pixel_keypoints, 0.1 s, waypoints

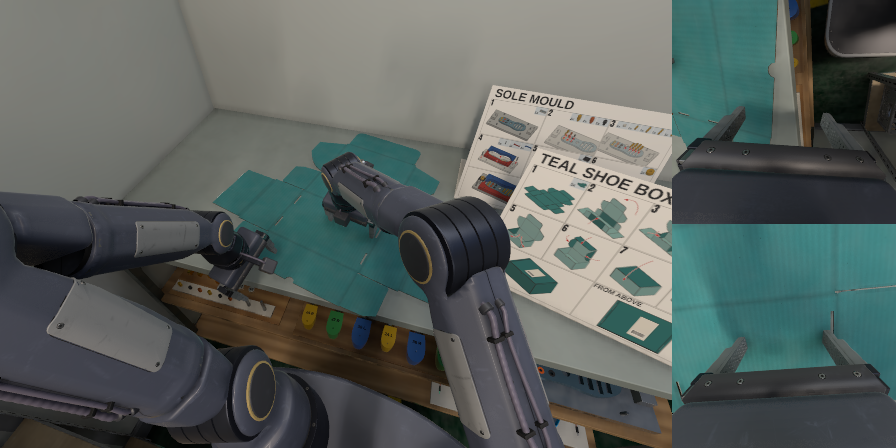R 41 2 794, 12 45 88, 88 37 -31, 110. L -175 107 673, 14 42 90, -46 83 -32, 110. Base. Head 23 50. Camera 631, 0 -64 -77

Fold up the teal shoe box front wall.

R511466505493488504537516504 L401555538408618533438543532 B500500500 E497496
